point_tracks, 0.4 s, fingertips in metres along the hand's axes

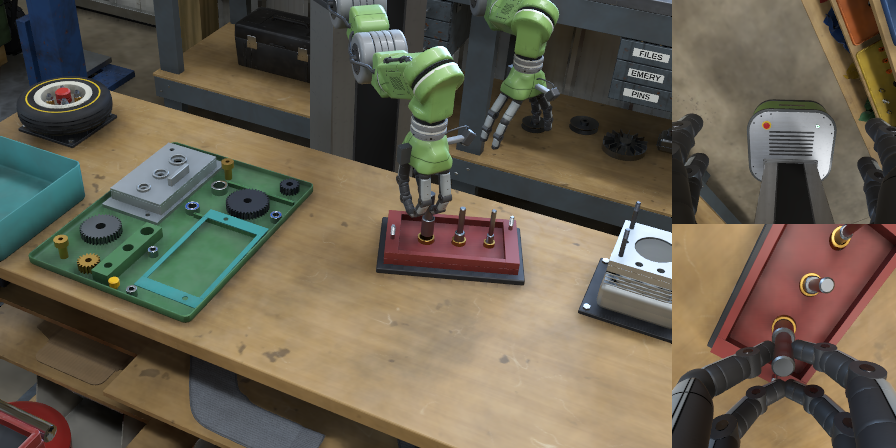R 148 -31 1524, -2 80 60, 44 54 -71, 9, tips 18 -12 146, 18 12 146, -18 5 145, -18 -5 146. L 389 -201 1883, -2 80 60, -84 31 -44, 126, tips 18 74 147, 18 -74 147, -18 -74 147, -18 74 147. Base. Camera 984, 2 -80 -60
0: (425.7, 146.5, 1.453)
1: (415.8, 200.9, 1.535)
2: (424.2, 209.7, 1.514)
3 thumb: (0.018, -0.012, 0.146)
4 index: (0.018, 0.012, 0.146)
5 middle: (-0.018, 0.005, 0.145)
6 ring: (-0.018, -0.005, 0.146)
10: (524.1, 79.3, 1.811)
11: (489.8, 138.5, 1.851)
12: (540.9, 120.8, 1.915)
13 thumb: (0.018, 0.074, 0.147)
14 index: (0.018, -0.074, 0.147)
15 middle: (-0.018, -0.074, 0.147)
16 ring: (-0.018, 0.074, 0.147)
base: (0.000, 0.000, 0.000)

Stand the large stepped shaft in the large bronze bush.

0: (425.0, 152.2, 1.460)
1: (416.5, 207.5, 1.538)
2: (422.3, 213.6, 1.524)
3 thumb: (0.018, 0.008, 0.135)
4 index: (0.018, -0.017, 0.129)
5 middle: (-0.018, -0.023, 0.127)
6 ring: (-0.018, 0.024, 0.127)
10: (524.0, 79.2, 1.811)
11: (489.7, 138.4, 1.851)
12: (540.9, 120.8, 1.915)
